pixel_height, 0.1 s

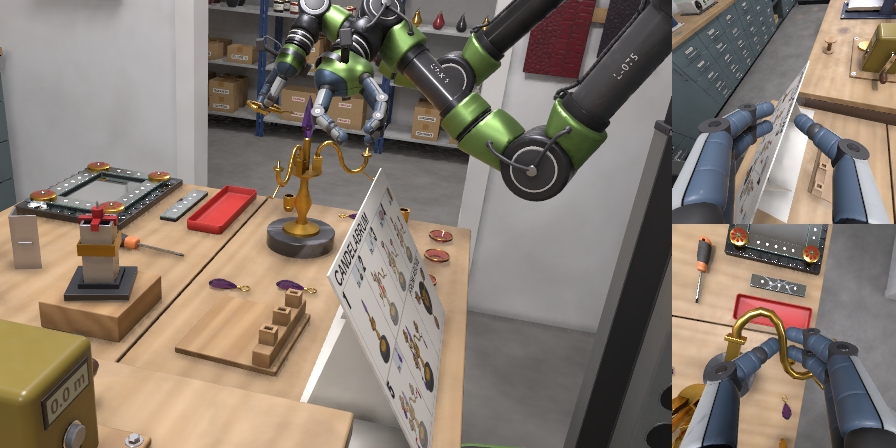R -133 332 1423, -45 89 8, -5 -12 99, 5, tips 0 -12 145, 12 10 146, -12 8 146. L 47 234 880, 18 54 -82, -97 21 -7, 22, tips 0 20 146, 12 -19 147, -12 -19 147. Base. Camera 602, 3 39 92, 100 -9 0

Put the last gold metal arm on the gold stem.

R265104270499493510495t500508497i500493497m500491496 L354131368500500500499t500500500i500500500m500500500 B500500500
